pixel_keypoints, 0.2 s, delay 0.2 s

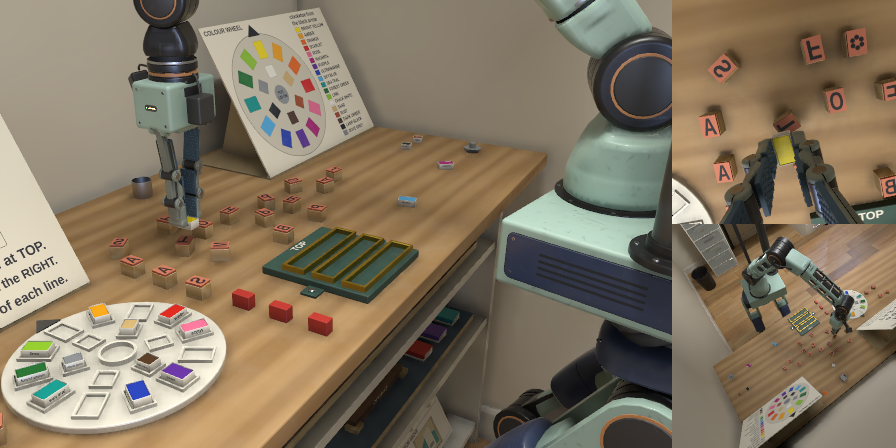R -211 -22 945, -1 92 40, 45 -35 82, 18. Base. Camera 435, 0 -92 -40

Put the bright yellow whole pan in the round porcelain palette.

R291381402292523408310510406 B500500500
